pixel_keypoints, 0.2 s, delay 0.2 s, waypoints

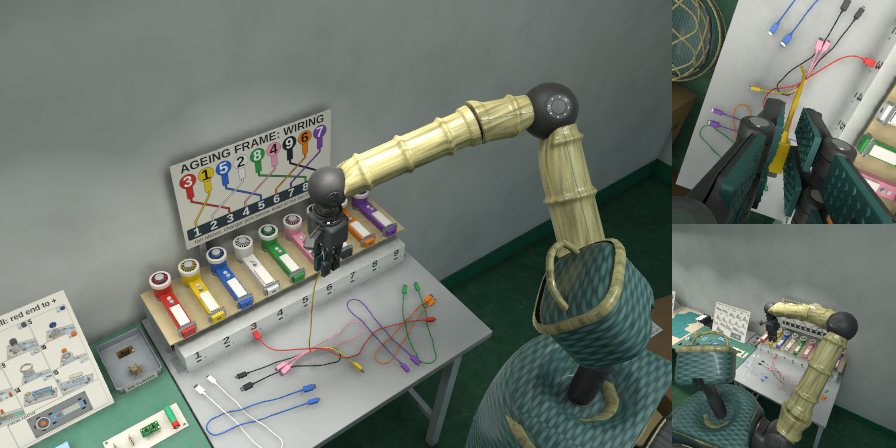R -21 92 1396, -2 73 69, -68 -52 52, 12. Camera 1464, 2 -73 -68

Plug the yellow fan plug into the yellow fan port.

R484438445488502452478499444
